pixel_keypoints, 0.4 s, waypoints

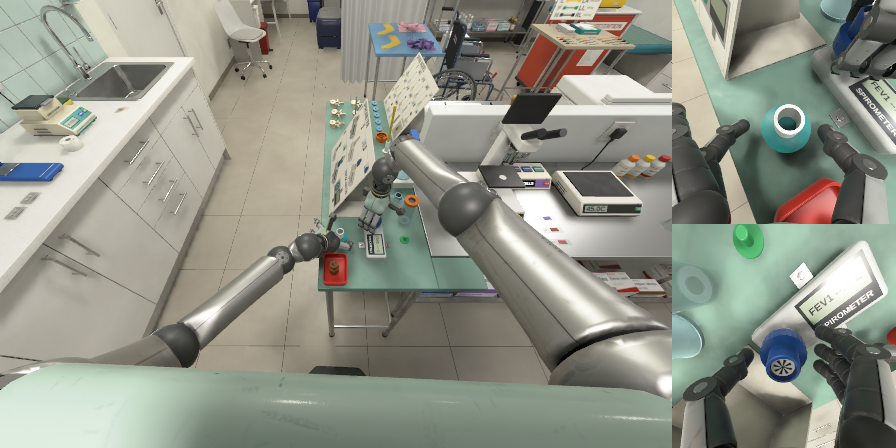R 139 -16 875, 0 58 81, -60 65 -47, 71, tips 0 -45 145, 23 43 147, 0 43 147, -23 43 147. L 9 49 872, 38 -6 92, 85 42 -32, 79, tips 0 49 145, 23 -103 129, 0 -48 147, -23 -103 129. Base. Camera 760, 0 -59 -81

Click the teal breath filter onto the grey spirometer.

R542459499542481496531503502t500505500i500495500m500495500r500495500 L488525500514529498489509502t500501500i500500500m500500500r500500500 B500500500
